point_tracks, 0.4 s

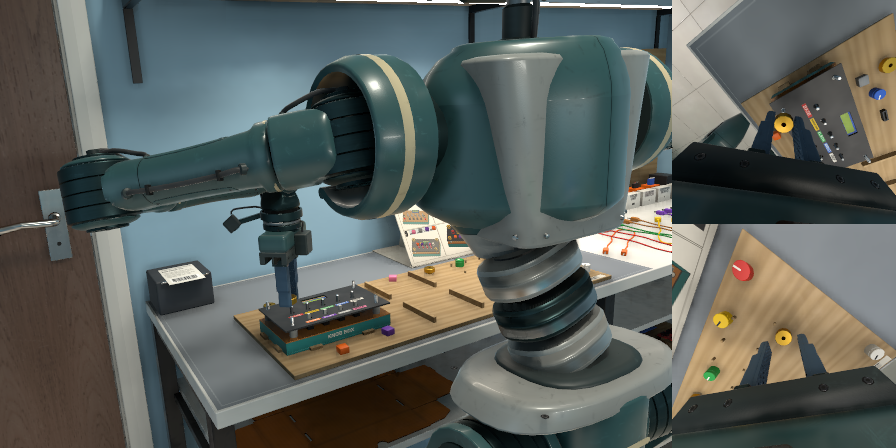R 450 52 1352, 5 97 24, 97 1 -25, 38. L -81 123 949, 6 97 23, 25 -24 94, 25. Base. Camera 448, -6 -97 -24
0: (521.4, 196.0, 1.322)
1: (507.6, 244.2, 1.359)
2: (532.6, 244.6, 1.344)
10: (281.7, 227.0, 0.921)
11: (291.8, 290.4, 0.970)
12: (283.3, 300.0, 0.928)
base: (0.000, 0.000, 0.000)

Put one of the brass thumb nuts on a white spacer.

0: (521.4, 196.0, 1.322)
1: (507.6, 244.1, 1.359)
2: (532.6, 244.6, 1.344)
10: (284.8, 239.8, 0.924)
11: (292.2, 304.9, 0.962)
12: (288.4, 309.5, 0.943)
